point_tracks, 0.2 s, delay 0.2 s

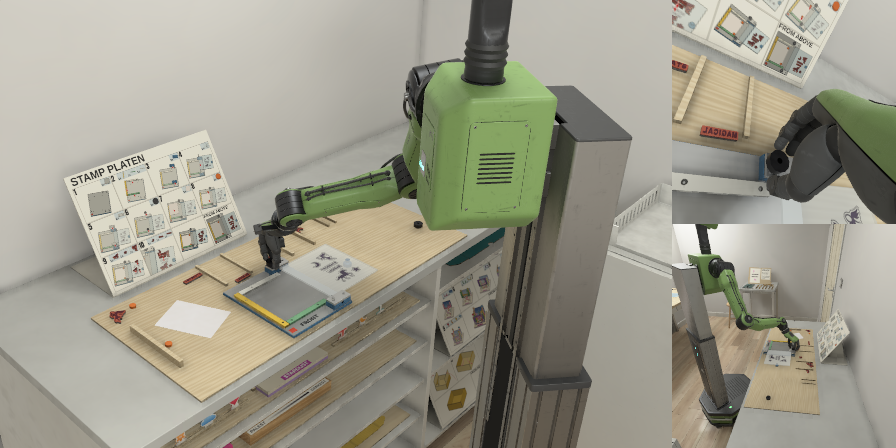R -157 87 1918, 0 86 51, -42 -46 78, 31, tips 15 24 124, 23 69 125, 6 71 125, -10 41 65. Base. Camera 1067, 2 -87 -49
0: (269.0, 216.3, 1.857)
1: (274.8, 263.7, 1.898)
2: (267.5, 253.5, 1.938)
3: (0.015, 0.024, 0.124)
4: (0.023, 0.069, 0.125)
5: (0.006, 0.071, 0.125)
6: (-0.010, 0.041, 0.065)
base: (0.000, 0.000, 0.000)

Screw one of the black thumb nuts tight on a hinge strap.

0: (268.5, 216.9, 1.857)
1: (274.4, 264.0, 1.899)
2: (266.8, 254.5, 1.936)
3: (0.015, 0.025, 0.124)
5: (0.006, 0.067, 0.125)
6: (-0.010, 0.041, 0.066)
base: (0.000, 0.000, -0.001)
